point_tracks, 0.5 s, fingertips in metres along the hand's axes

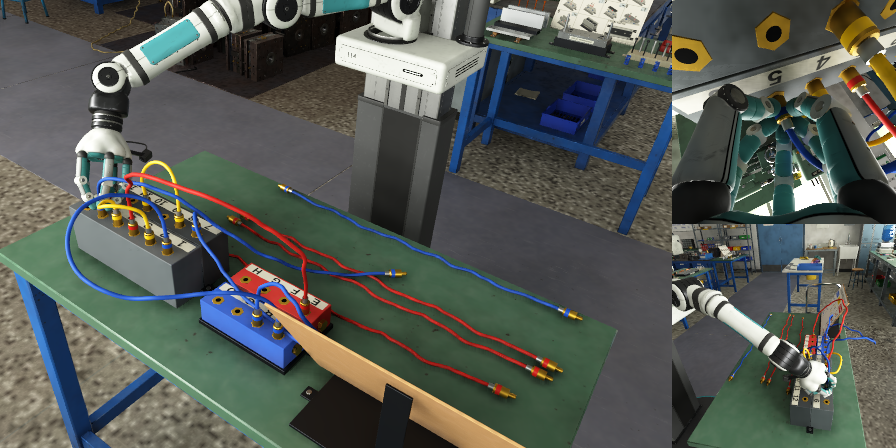R -479 -42 1163, -6 99 -9, -1 -9 -100, 11, tips 0 -19 143, 16 -5 147, 7 9 144, -6 8 145, -11 -4 146. Base. Camera 798, 6 -82 -57
0: (104.2, 143.9, 1.174)
1: (101.7, 203.1, 1.178)
2: (95.2, 201.1, 1.147)
3 thumb: (0.000, -0.019, 0.143)
4 index: (0.016, -0.005, 0.147)
5 middle: (0.007, 0.009, 0.144)
6 ring: (-0.006, 0.008, 0.145)
7 little: (-0.011, -0.004, 0.146)
base: (0.000, 0.000, 0.000)

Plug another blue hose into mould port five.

0: (105.4, 149.4, 1.180)
1: (103.6, 208.4, 1.188)
2: (96.0, 206.3, 1.152)
3 thumb: (0.000, 0.000, 0.130)
4 index: (-0.023, 0.007, 0.113)
5 middle: (-0.013, -0.018, 0.115)
6 ring: (0.016, -0.021, 0.113)
7 little: (0.025, 0.008, 0.112)
